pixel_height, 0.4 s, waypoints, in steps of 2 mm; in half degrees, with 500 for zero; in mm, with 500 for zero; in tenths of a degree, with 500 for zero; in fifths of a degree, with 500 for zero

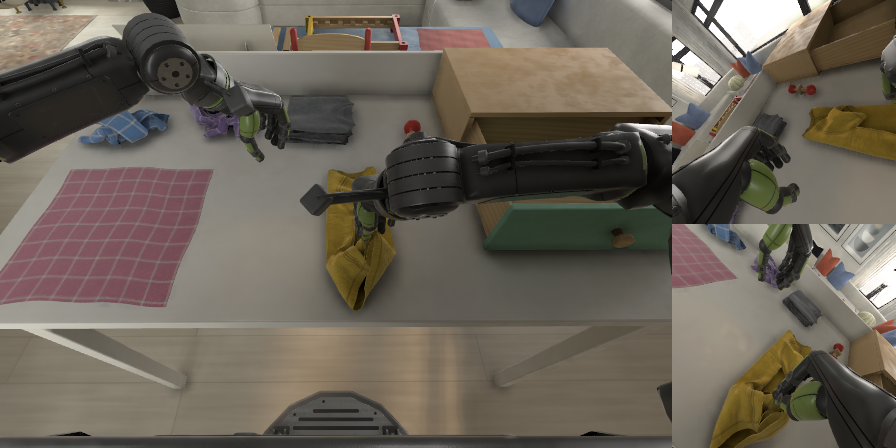R 48 422 290, 0 100 -9, -19 9 98, 0, tips 15 43 124, 22 48 125, 7 53 126, -12 47 122, -28 49 109. L -119 373 438, 0 100 0, -64 0 -77, 30, tips 15 -24 125, 21 -69 126, 4 -69 126, -12 -70 121, -28 -72 109. Base. Head 0 54. Camera 1372, 0 81 59, 100 0 0

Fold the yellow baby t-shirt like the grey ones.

R363206482495502499500t506543472i495476486m498485492r500500500l500500500 L268146500500500500501t500500500i500500500m500500500r500500500l500500500 B500500500
